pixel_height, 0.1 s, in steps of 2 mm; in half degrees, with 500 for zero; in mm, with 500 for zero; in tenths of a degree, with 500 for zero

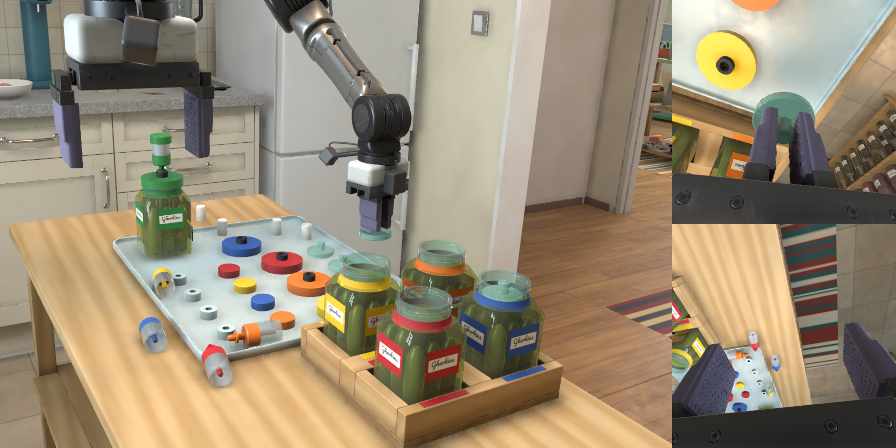R -162 140 607, 0 100 0, -87 0 -49, 94. L 81 380 1161, 1 100 0, 72 -1 70, 14. Base. Camera 1330, 1 32 95, 100 -4 0

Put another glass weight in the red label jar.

R136143595 L382210493500500500495 B500500500
